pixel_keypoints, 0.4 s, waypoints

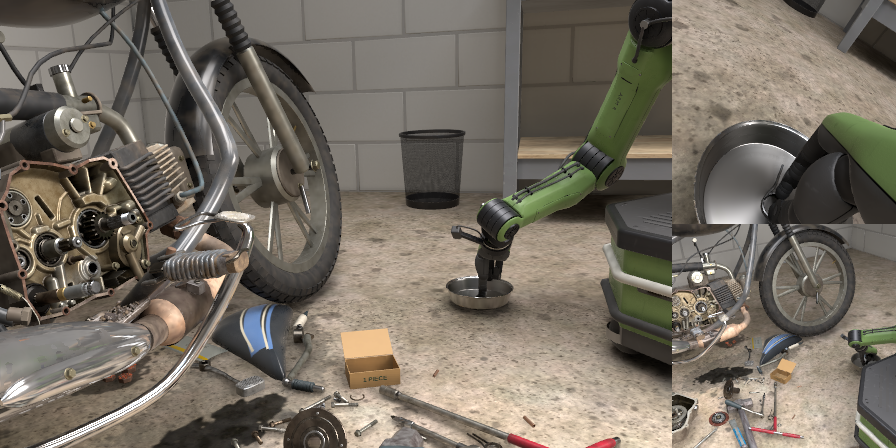R 330 152 1399, -5 96 26, 26 -24 94, 0, tips 15 40 125, 15 61 125, 7 44 67, -10 41 60. Camera 519, -4 -97 -23

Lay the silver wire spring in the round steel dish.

R650523500644604489644593511t500471500i499522500m500498505r500499506
